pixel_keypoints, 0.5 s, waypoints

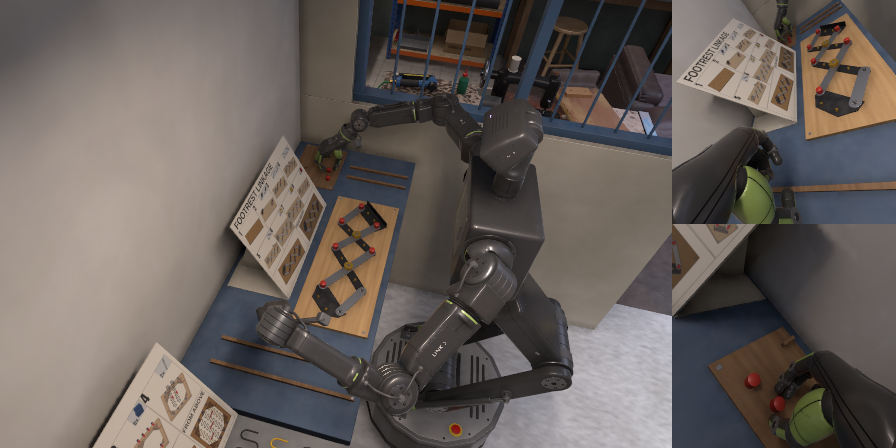R -26 -211 1785, -3 70 71, -100 4 -9, 24, tips 15 27 124, 24 66 125, 6 66 125, -10 40 66, -21 39 59. L -132 267 1174, -4 70 71, 17 71 -69, 18, tips 17 -24 106, 17 -70 108, 6 -43 74, -10 -40 66, -21 -39 60. Base. Camera 1950, 4 -70 -71

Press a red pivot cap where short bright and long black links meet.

R493376499496415499487415500t500503501i500495500m500495500r500500500l501500500 L444618500447671498445648502t500501500i500499500m500500500r500500500l500500500 B500500500
